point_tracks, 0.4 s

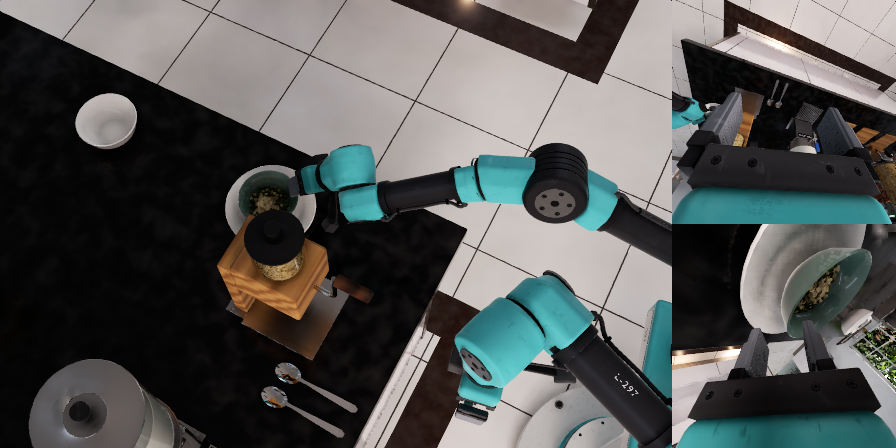R -68 -82 1756, -53 15 83, -82 16 -55, 44. L 201 221 1163, 4 41 91, -32 87 -38, 94. Camera 1648, -4 -41 -91
0: (333.2, 173.0, 1.656)
1: (315.7, 182.4, 1.774)
2: (290.3, 186.5, 1.738)
10: (489.4, 357.7, 1.053)
11: (467.5, 418.7, 1.141)
12: (488.4, 342.4, 1.184)

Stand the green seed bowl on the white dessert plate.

0: (351.4, 165.5, 1.601)
1: (332.2, 175.8, 1.718)
2: (306.3, 179.9, 1.683)
10: (489.4, 357.6, 1.053)
11: (467.5, 418.6, 1.141)
12: (488.4, 342.4, 1.184)
